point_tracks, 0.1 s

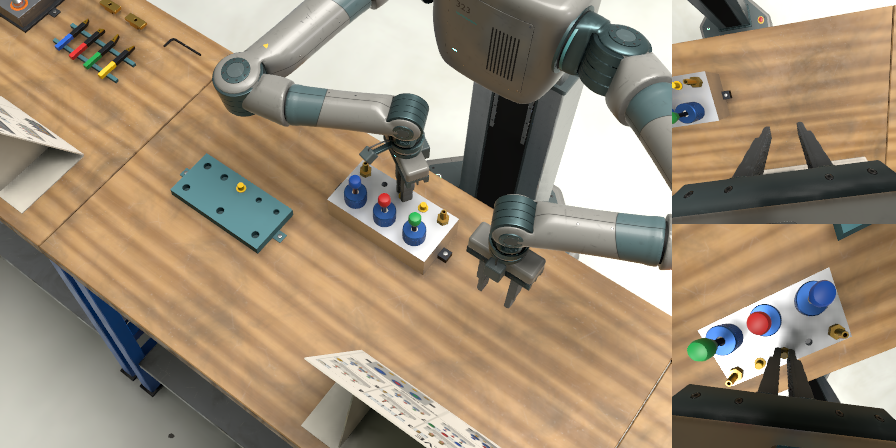R 143 -68 1912, 4 50 86, -33 -81 49, 12. L 298 125 1694, 4 50 86, 79 52 -34, 48. Base. Camera 1701, -4 -50 -86
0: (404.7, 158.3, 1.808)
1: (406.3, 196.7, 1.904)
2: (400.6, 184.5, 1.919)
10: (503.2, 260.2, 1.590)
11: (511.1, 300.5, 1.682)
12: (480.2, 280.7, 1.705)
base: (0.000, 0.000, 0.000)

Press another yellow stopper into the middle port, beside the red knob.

0: (404.5, 158.0, 1.808)
1: (405.0, 194.1, 1.907)
2: (401.5, 186.5, 1.917)
10: (503.2, 260.1, 1.590)
11: (511.1, 300.4, 1.682)
12: (480.2, 280.6, 1.705)
